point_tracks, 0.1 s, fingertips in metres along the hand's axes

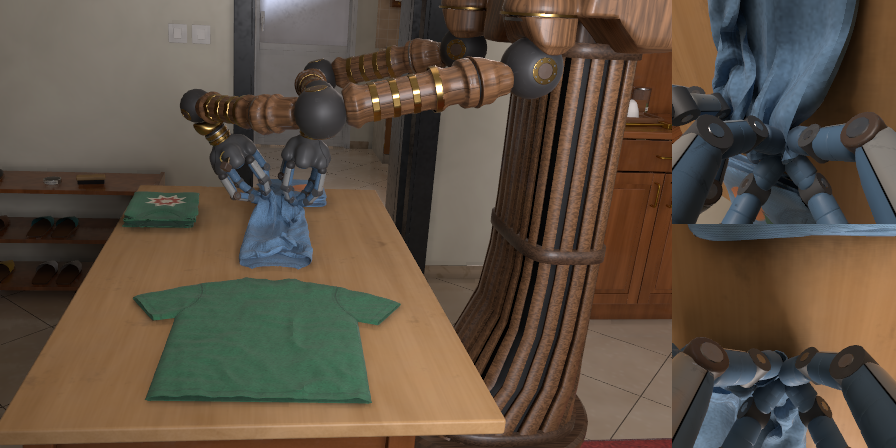R -103 -61 1779, -22 90 38, 77 40 -49, 9, tips 0 -16 175, 7 0 172, 1 13 174, -12 0 173. L -195 -75 1768, 51 76 41, -57 65 -50, 8, tips 0 16 175, 14 2 174, -1 -12 173, -12 1 173. Base. Camera 584, 5 -94 -33
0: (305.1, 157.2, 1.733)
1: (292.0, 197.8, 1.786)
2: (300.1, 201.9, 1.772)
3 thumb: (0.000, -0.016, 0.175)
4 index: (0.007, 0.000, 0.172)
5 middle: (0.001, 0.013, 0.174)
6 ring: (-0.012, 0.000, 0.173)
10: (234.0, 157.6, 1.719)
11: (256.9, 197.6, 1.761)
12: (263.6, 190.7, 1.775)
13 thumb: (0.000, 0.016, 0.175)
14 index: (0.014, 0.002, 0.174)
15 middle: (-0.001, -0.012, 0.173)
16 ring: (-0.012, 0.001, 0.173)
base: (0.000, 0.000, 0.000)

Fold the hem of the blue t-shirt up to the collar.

0: (308.7, 155.0, 1.717)
1: (293.1, 195.1, 1.770)
2: (298.7, 198.5, 1.760)
3 thumb: (0.000, -0.001, 0.166)
4 index: (-0.009, 0.000, 0.160)
5 middle: (0.000, -0.010, 0.159)
6 ring: (0.009, 0.000, 0.159)
10: (234.9, 153.6, 1.701)
11: (257.7, 193.4, 1.748)
12: (262.5, 188.6, 1.758)
13 thumb: (0.000, 0.002, 0.166)
14 index: (-0.007, 0.000, 0.159)
15 middle: (0.000, 0.007, 0.160)
16 ring: (0.007, 0.000, 0.160)
